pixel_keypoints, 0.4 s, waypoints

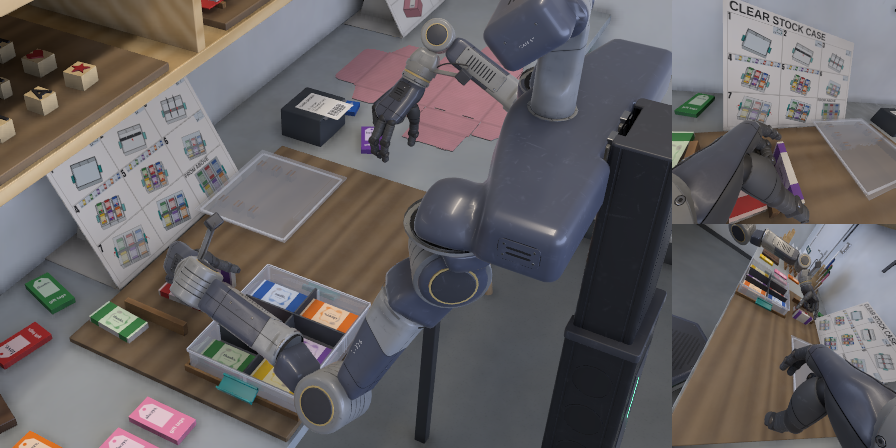R 125 -157 1874, 0 79 62, -76 40 -51, 64, tips 15 7 125, 23 86 126, 6 86 125, -10 40 66, -21 39 60. L -240 65 1729, 39 9 92, 86 31 -40, 72, tips 15 12 123, 15 -105 123, 6 -43 75, -9 -41 66, -21 -39 60. Base. Camera 1188, 0 -79 -62

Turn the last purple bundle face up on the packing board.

R562308500573375499546394501t500500500i500500500m500500501r500500500l500500500 L339557508394574507353548508t500499500i500500500m500500499r500500500l500500499 B500500500
